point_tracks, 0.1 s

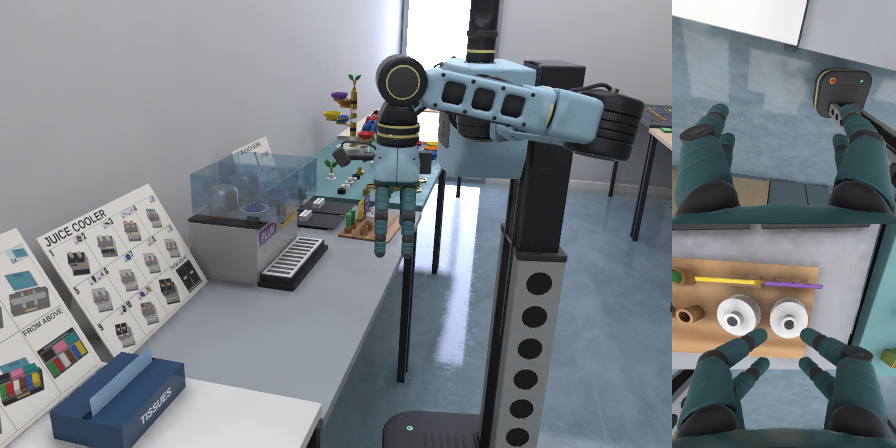R 172 -116 2082, -1 95 32, 27 -30 91, 33, tips 19 -25 131, 19 25 131, -19 25 131, -19 -25 131. L 84 12 877, -2 94 33, 8 -33 94, 112, tips 19 66 131, 19 -66 131, -19 -66 131, -19 66 131. Base. Camera 677, 2 -94 -33
0: (385.3, 156.6, 2.044)
1: (382.4, 192.1, 2.057)
2: (385.4, 188.3, 2.106)
3: (0.019, -0.025, 0.131)
4: (0.019, 0.025, 0.131)
5: (-0.019, 0.025, 0.131)
6: (-0.019, -0.025, 0.131)
10: (395.9, 151.7, 0.837)
11: (391.5, 217.2, 0.939)
12: (392.5, 247.6, 0.815)
13: (0.019, 0.066, 0.131)
14: (0.019, -0.066, 0.131)
15: (-0.019, -0.066, 0.131)
16: (-0.019, 0.066, 0.131)
base: (0.000, 0.000, 0.000)

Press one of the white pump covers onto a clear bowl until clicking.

0: (387.0, 158.2, 2.053)
1: (384.0, 193.4, 2.068)
2: (386.9, 189.5, 2.117)
3: (0.019, -0.024, 0.131)
4: (0.019, 0.026, 0.131)
10: (395.9, 151.8, 0.837)
11: (391.5, 217.3, 0.939)
12: (392.5, 247.8, 0.815)
